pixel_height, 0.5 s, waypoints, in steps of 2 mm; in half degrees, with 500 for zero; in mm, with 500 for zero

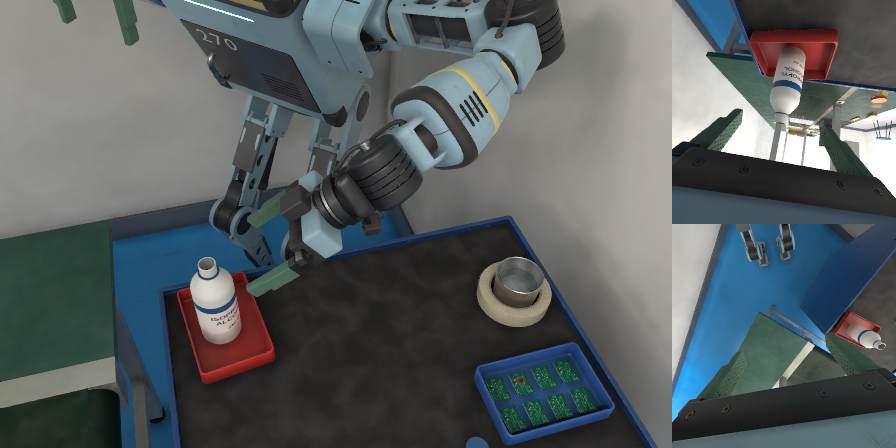R -337 472 821, 0 100 0, 87 0 -49, 110. L -102 648 545, -78 62 -7, 9 -1 -100, 110. Camera 1699, 0 74 68, 100 0 0

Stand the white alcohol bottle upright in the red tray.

done
